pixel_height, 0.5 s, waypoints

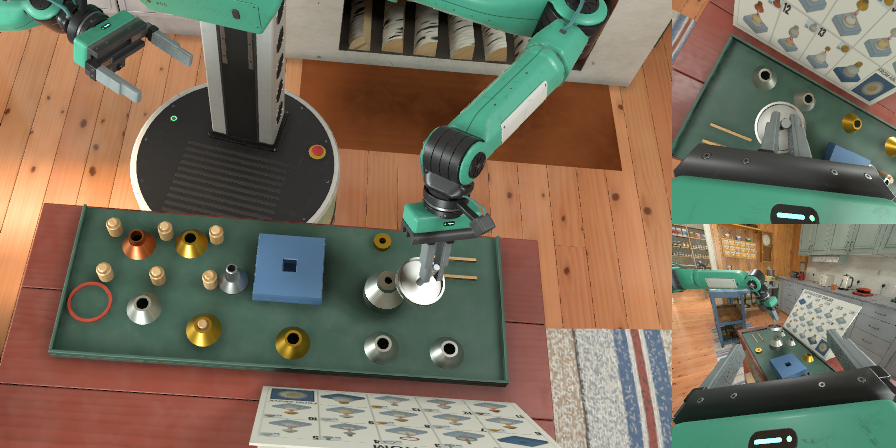R -202 916 750, 83 7 -55, -52 -25 -82, 110. L 229 1078 509, -2 87 -49, -96 -15 -22, 11. Base. Camera 1233, 6 88 48, 100 -7 0

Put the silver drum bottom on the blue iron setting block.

R159074317500500500500 L370253173503516510489 B500500500
